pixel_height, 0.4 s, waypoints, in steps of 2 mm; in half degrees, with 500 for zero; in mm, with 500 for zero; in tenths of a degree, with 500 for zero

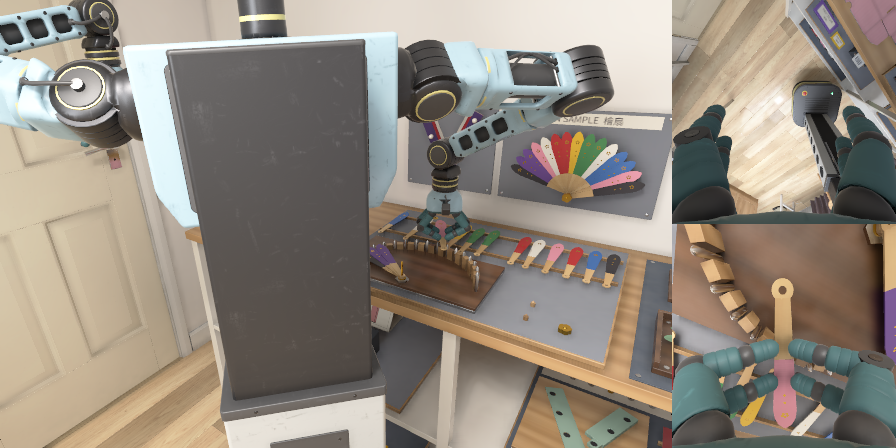R 240 466 950, 0 100 0, -98 1 18, 7, tips 19 -12 109, 19 11 109, -19 14 109, -19 -13 109. L -448 157 874, 0 100 0, 99 0 16, 112, tips 19 66 131, 19 -66 131, -19 -66 131, -19 66 131. Base. Camera 1322, -2 40 92, 100 5 0

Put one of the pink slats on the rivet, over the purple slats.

R402245428501475501493t500502499i500497498m500496498r500504498 L121135583500500500500 B500500500
